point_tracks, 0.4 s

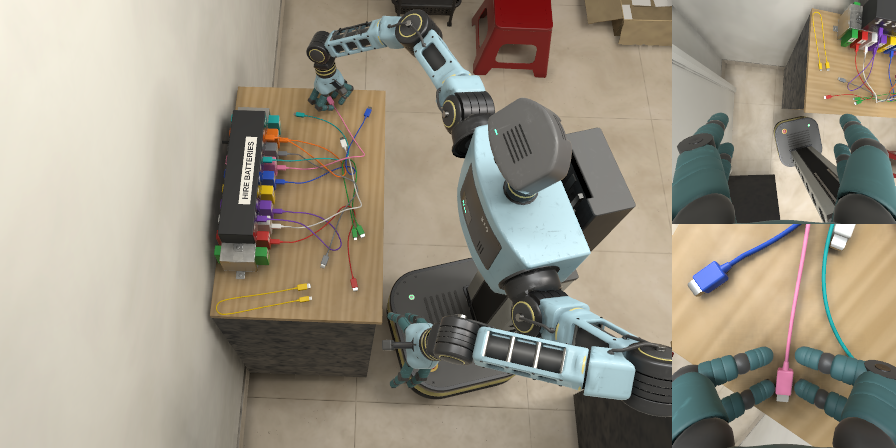R -7 -355 1938, 15 57 81, -81 53 -23, 18, tips 19 -17 109, 19 17 109, -19 18 109, -19 -17 109. L 132 250 1287, -32 25 91, -1 -97 26, 112, tips 19 66 131, 19 -66 131, -19 -66 131, -19 66 131. Base. Camera 2435, -1 -40 -92
0: (326.1, 74.5, 1.841)
1: (337.7, 101.6, 1.943)
2: (327.4, 107.8, 1.934)
3: (0.019, -0.017, 0.109)
4: (0.019, 0.017, 0.109)
5: (-0.019, 0.018, 0.109)
6: (-0.019, -0.017, 0.109)
10: (428.5, 344.1, 1.177)
11: (400.0, 315.4, 1.304)
12: (402.5, 382.6, 1.270)
13: (0.019, 0.066, 0.131)
14: (0.019, -0.066, 0.131)
15: (-0.019, -0.066, 0.131)
16: (-0.019, 0.066, 0.131)
base: (0.000, 0.000, 0.000)

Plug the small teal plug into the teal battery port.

0: (324.9, 65.6, 1.800)
1: (335.9, 93.4, 1.902)
2: (327.5, 99.1, 1.894)
3: (0.019, -0.014, 0.107)
4: (0.019, 0.012, 0.106)
5: (-0.019, 0.012, 0.106)
6: (-0.019, -0.012, 0.106)
10: (428.4, 344.0, 1.177)
11: (399.9, 315.3, 1.304)
12: (402.4, 382.5, 1.270)
